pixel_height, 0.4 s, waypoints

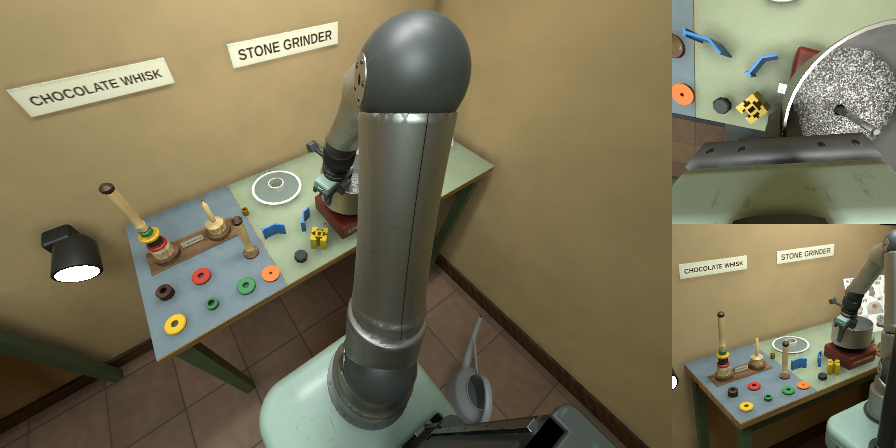R -20 569 549, -15 98 14, 62 -2 79, 5. Camera 700, 0 78 63, 100 0 0

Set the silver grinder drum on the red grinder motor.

R329200124503500497495
